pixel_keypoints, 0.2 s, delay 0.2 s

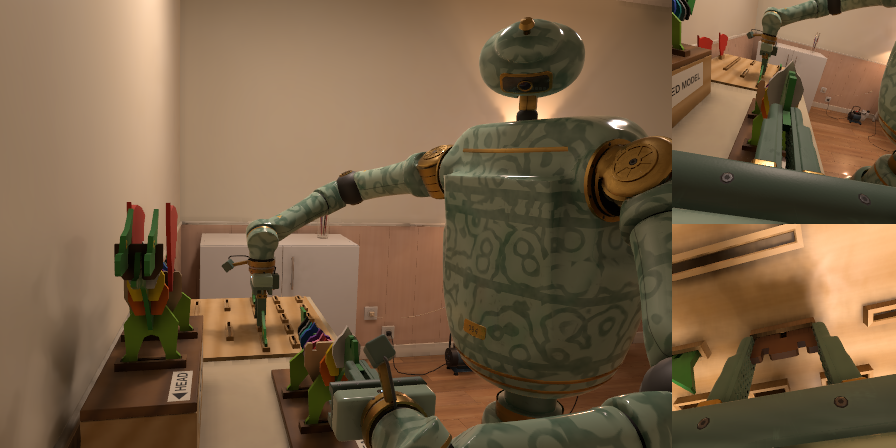R -195 240 1270, -4 99 12, -24 -13 96, 53. L 28 192 645, -24 -13 96, 97 1 24, 6. Base. Camera 428, 4 -99 -12

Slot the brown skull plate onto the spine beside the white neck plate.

R425558498425632502423621494 L551789500528717499513719501 B500500500
